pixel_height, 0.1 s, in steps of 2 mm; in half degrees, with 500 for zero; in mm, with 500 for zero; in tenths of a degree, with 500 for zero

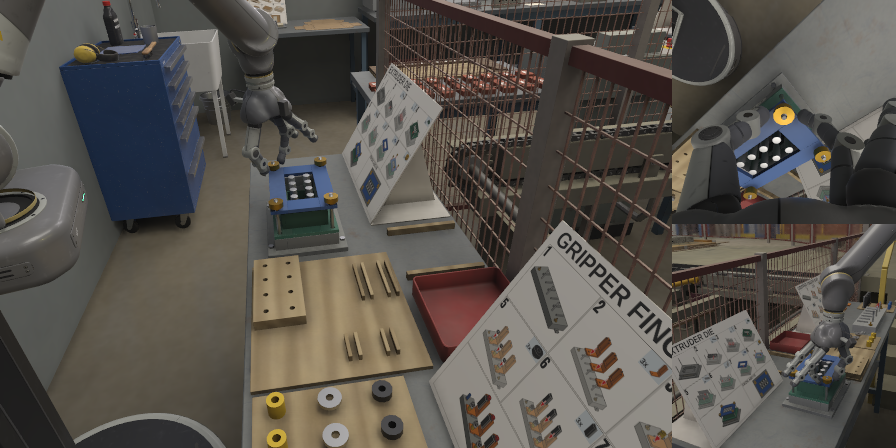R -166 434 996, 3 100 5, 55 -6 83, 38, tips 0 -32 175, 30 125 157, 0 29 178, -30 125 157. Base. Camera 1427, -2 53 85, 100 4 0

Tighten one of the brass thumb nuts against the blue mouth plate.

R272159496500500500501t500501500m500500500r500500501 B500500500
